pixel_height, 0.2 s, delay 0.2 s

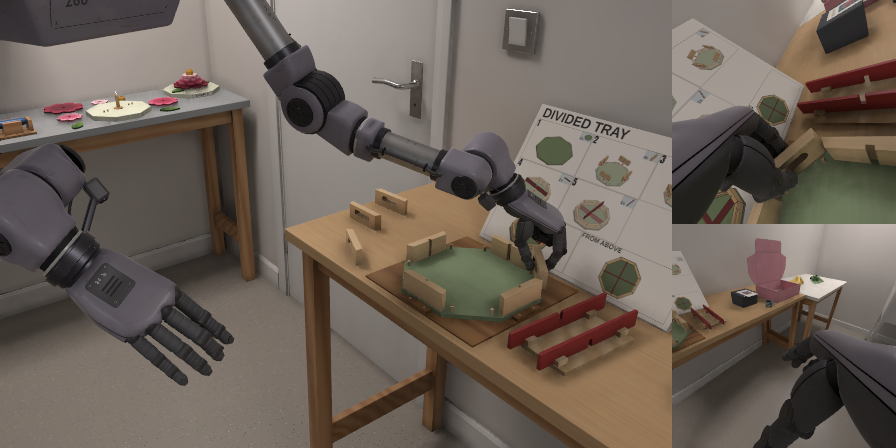R -186 430 615, 28 86 42, 82 1 -57, 96, tips 15 -12 123, 26 105 124, 5 106 125, -16 106 122, -40 102 103. L 358 563 991, 5 100 -1, -97 5 25, 8, tips 15 -35 124, 21 -59 125, 5 -57 125, -12 -42 56, -28 -39 52. Base. Camera 610, -1 43 90, 100 1 0

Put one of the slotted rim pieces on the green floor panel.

R183327180t500500500i500500500r500500500 L534265043500501500492t502478491i499511496m500513494r500501500l500501501 B500500500
